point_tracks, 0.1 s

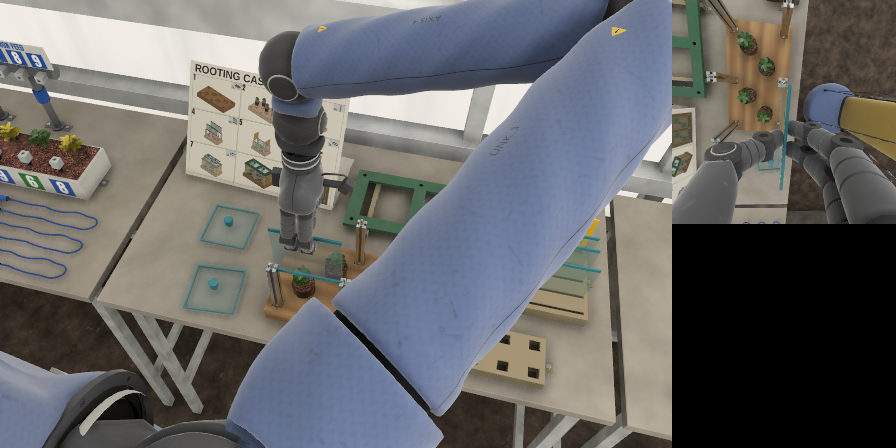R -56 22 1001, -1 66 75, -23 73 -65, 0, tips 0 -10 176, 15 10 178, -15 10 178. Base. Camera 1111, -1 -61 -79
0: (301.5, 187.9, 0.911)
1: (305.3, 231.2, 1.007)
2: (302.3, 239.4, 0.994)
3: (0.000, -0.010, 0.176)
4: (0.015, 0.010, 0.178)
5: (-0.015, 0.010, 0.178)
base: (0.000, 0.000, 0.000)

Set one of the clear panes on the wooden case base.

0: (302.3, 199.3, 0.934)
1: (305.8, 240.6, 1.030)
2: (303.0, 248.8, 1.017)
3: (0.000, 0.012, 0.164)
4: (0.015, -0.007, 0.169)
5: (-0.015, -0.009, 0.169)
